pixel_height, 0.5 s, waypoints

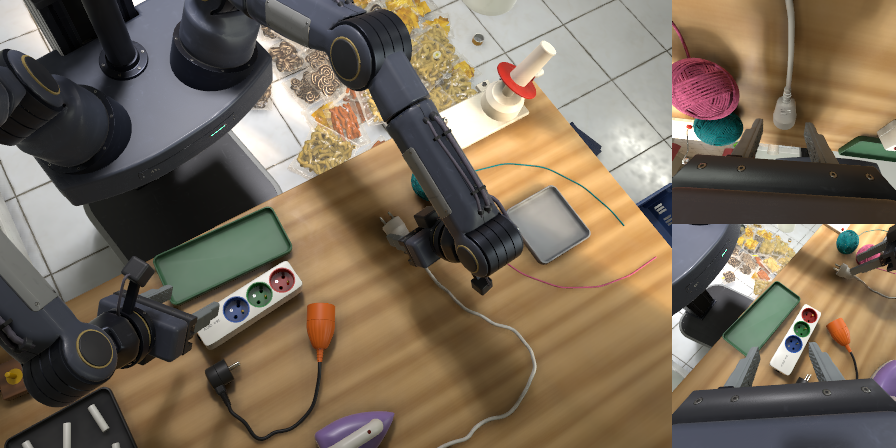R -143 793 190, 36 80 49, 92 -19 -35, 65. L 197 899 348, -30 86 42, -81 0 -58, 54. Camera 960, 7 93 37, 100 -8 0

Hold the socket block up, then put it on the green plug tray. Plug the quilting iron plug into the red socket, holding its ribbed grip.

R208317088539556494500 L408229061500500500500
